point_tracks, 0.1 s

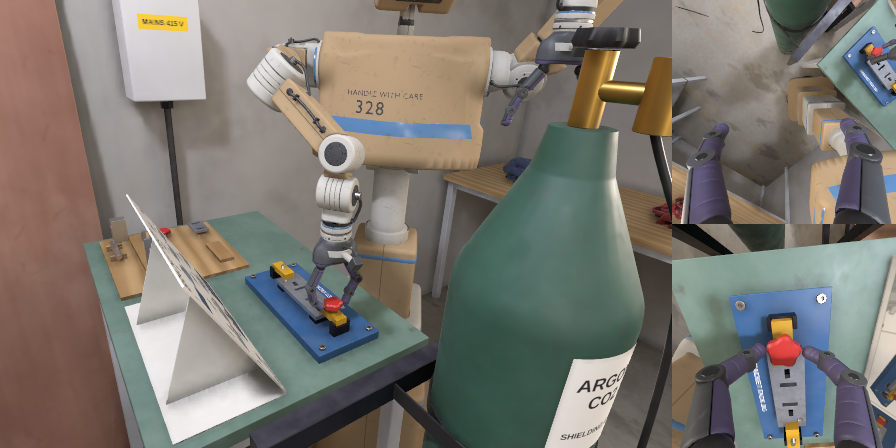R -6 159 858, -4 92 39, -89 15 -44, 42, tips 0 -29 146, 0 29 146. L 389 -187 756, -4 92 39, -98 -11 15, 126, tips 0 75 146, 0 -74 147. Base. Camera 560, 4 -92 -39
0: (334.3, 247.9, 0.811)
1: (345.0, 296.8, 0.872)
2: (318.3, 303.6, 0.844)
3: (0.000, -0.029, 0.146)
4: (0.000, 0.029, 0.146)
10: (565.8, 48.7, 0.709)
11: (506.9, 117.4, 0.767)
12: (592.2, 123.1, 0.745)
13: (0.000, 0.075, 0.146)
14: (0.000, -0.074, 0.147)
base: (0.000, 0.000, 0.000)

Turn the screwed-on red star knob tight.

0: (334.1, 248.0, 0.811)
1: (340.3, 297.8, 0.867)
2: (322.9, 302.7, 0.848)
3: (0.000, -0.023, 0.146)
4: (0.000, 0.023, 0.146)
10: (565.8, 48.7, 0.709)
11: (507.0, 117.5, 0.767)
12: (592.3, 123.1, 0.745)
